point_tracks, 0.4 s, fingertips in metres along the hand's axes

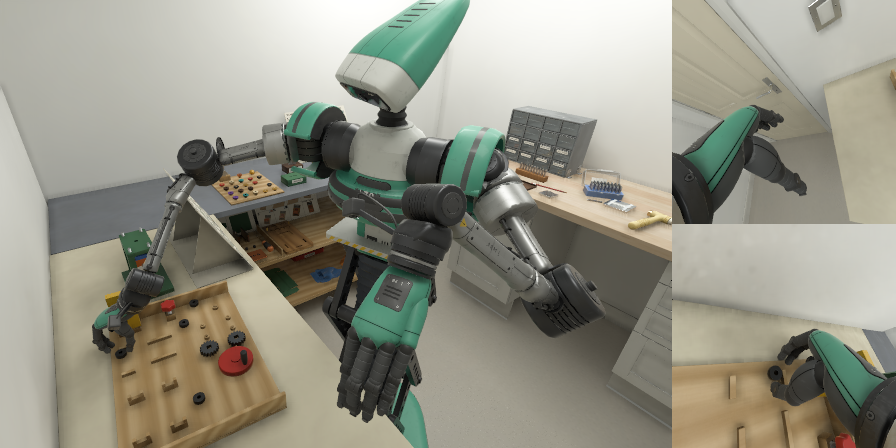R -538 304 947, -1 87 49, -100 -4 5, 36, tips 15 21 124, 23 72 125, 6 73 125, -10 40 66, -21 39 59. L 45 184 490, -1 88 48, 55 -40 74, 96, tips 15 12 123, 21 -106 124, 4 -106 125, -13 -107 122, -28 -104 102. Base. Camera 1631, 2 -88 -48
0: (104.4, 308.8, 0.888)
1: (128.9, 346.5, 0.945)
2: (107.0, 345.1, 0.948)
3 thumb: (0.015, 0.021, 0.124)
4 index: (0.023, 0.072, 0.125)
5 middle: (0.006, 0.073, 0.125)
6 ring: (-0.010, 0.040, 0.066)
7 little: (-0.021, 0.039, 0.059)
10: (376.6, 292.4, 0.432)
11: (390.2, 337.9, 0.533)
12: (346.7, 399.3, 0.448)
13 thumb: (0.015, 0.012, 0.123)
14 index: (0.021, -0.106, 0.124)
15 middle: (0.004, -0.106, 0.125)
16 ring: (-0.013, -0.107, 0.122)
17 little: (-0.028, -0.104, 0.102)
base: (0.000, 0.000, 0.000)

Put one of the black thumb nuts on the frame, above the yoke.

0: (105.7, 313.8, 0.895)
1: (130.1, 350.9, 0.952)
2: (108.3, 349.5, 0.955)
4 index: (0.023, 0.073, 0.125)
6 ring: (-0.010, 0.041, 0.066)
7 little: (-0.021, 0.039, 0.060)
10: (376.6, 292.7, 0.432)
11: (390.2, 338.2, 0.533)
12: (346.7, 399.6, 0.448)
